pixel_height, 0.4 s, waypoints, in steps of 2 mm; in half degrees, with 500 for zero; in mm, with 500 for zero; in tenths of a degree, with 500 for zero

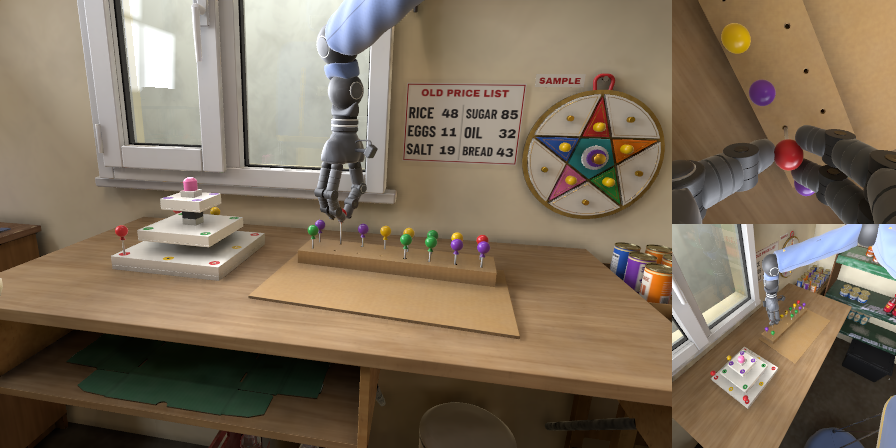R 19 230 953, 0 100 -1, -70 -1 -72, 13, tips 0 -18 176, 15 18 178, -15 17 178. Base. Camera 1196, 1 26 96, 100 -2 0

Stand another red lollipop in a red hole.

R326203498500500500487t500508497i500494498m500494498 B500500500
